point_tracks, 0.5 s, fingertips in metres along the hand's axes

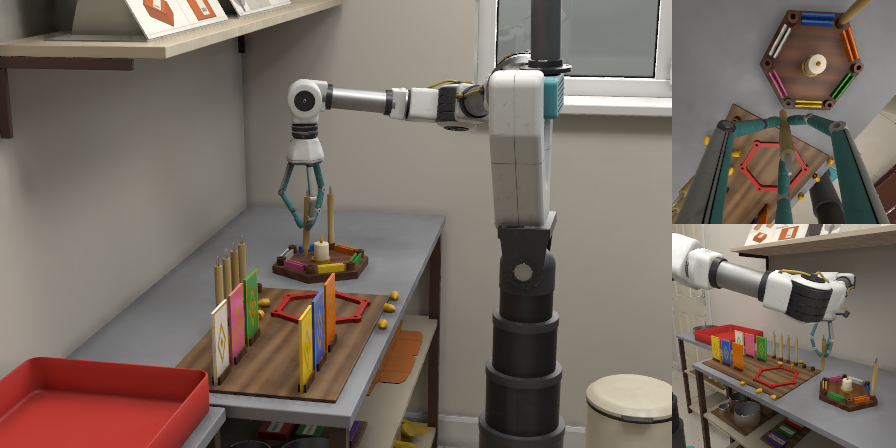R -69 -1 2432, 1 96 27, 98 5 -20, 12, tips 0 -11 200, 11 6 200, -11 6 201. Base. Camera 793, -1 -96 -27
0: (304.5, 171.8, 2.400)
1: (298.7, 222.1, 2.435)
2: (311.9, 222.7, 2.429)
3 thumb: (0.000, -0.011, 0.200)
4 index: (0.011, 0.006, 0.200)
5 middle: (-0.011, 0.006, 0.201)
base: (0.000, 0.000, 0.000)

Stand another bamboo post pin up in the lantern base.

0: (352.5, 164.9, 2.520)
1: (348.8, 213.1, 2.554)
2: (356.9, 213.4, 2.550)
3 thumb: (0.000, -0.003, 0.197)
4 index: (0.003, -0.001, 0.197)
5 middle: (-0.004, 0.001, 0.198)
